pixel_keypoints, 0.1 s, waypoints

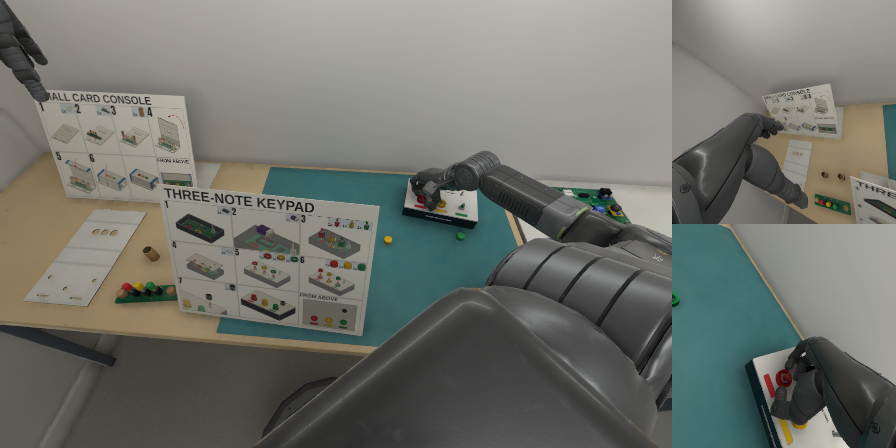R 247 -66 816, 1 60 80, -42 -72 55, 16, tips 17 25 107, 17 68 108, 7 43 71, -10 40 62, -21 40 57. L -401 -201 375, -1 61 80, 57 65 -49, 96, tips 15 12 123, 21 -106 124, 4 -106 125, -13 -107 122, -28 -104 102. Base. Head -35 52. Camera 643, 0 -61 -80

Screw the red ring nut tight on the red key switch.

R595418501586470504581460498t501503500i500498500m500500504r500500504l500499503 L119113501203300499198250500 B500500500 E501500
